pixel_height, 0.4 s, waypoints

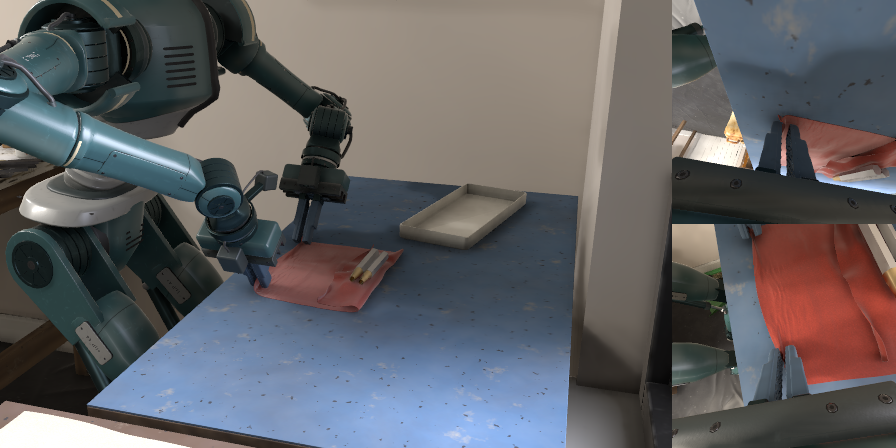R -110 459 1111, 20 82 54, 94 0 -35, 6. L -53 459 1298, -20 81 -55, 94 1 -33, 8. Base. Camera 475, 0 32 95, 100 -1 0

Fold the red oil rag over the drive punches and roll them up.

R260277016500500500494 L304235017500500500492 B500500500
